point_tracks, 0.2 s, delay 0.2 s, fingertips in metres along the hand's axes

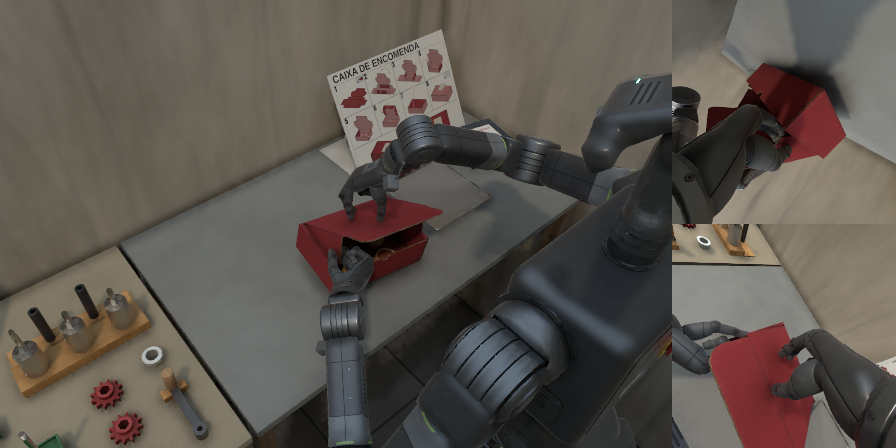R 66 -21 1154, 9 73 68, -92 -21 34, 46, tips 11 21 127, 22 81 129, 6 82 125, -10 40 62, -21 40 56. L -4 62 1156, -48 -62 62, -80 2 -60, 0, tips 15 -44 122, 23 -58 125, 7 -54 125, -10 -43 56, -22 -42 51. Base. Camera 1838, 0 -71 -71
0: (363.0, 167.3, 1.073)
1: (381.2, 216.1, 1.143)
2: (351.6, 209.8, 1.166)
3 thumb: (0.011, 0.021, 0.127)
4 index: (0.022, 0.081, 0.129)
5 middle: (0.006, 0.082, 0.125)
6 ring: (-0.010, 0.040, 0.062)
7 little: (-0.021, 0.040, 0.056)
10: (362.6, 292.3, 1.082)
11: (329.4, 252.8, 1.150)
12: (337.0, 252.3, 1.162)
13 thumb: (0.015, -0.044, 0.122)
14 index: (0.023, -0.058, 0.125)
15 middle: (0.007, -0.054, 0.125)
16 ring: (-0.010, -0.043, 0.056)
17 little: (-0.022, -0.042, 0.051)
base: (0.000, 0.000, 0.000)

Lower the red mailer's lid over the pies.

0: (370.0, 173.7, 1.079)
1: (381.6, 221.6, 1.156)
2: (351.1, 212.1, 1.174)
3 thumb: (0.017, 0.015, 0.124)
4 index: (0.024, 0.075, 0.126)
5 middle: (0.006, 0.075, 0.125)
6 ring: (-0.010, 0.040, 0.066)
7 little: (-0.021, 0.040, 0.060)
10: (362.8, 291.3, 1.081)
11: (329.4, 251.6, 1.149)
12: (337.1, 251.2, 1.161)
13 thumb: (0.009, -0.069, 0.108)
14 index: (0.019, -0.032, 0.110)
15 middle: (0.006, -0.049, 0.122)
16 ring: (-0.011, -0.042, 0.056)
17 little: (-0.021, -0.042, 0.051)
